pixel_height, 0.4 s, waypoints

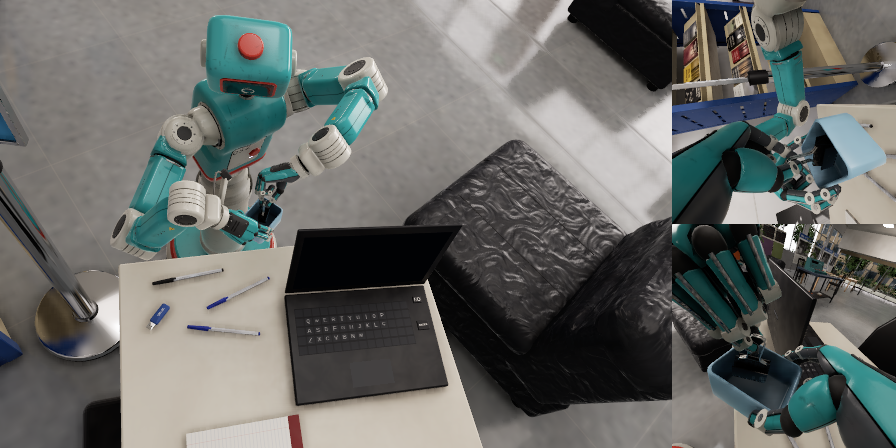R 14 809 451, 30 82 49, 86 -1 -51, 51, tips 10 2 82, 15 63 83, 4 62 82, -7 28 38, -14 27 34. L 29 771 479, -18 78 -60, 97 5 -22, 0, tips 10 -25 82, 11 -36 83, 4 -29 45, -6 -27 40, -14 -27 37. Camera 994, 18 85 49, 98 -21 0

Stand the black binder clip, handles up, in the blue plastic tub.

R254223185500500500485t500511500i500495500m500494500r500499501l500500500 L263207203500500500501t501495499i500505498m500500501r500500500l500500500
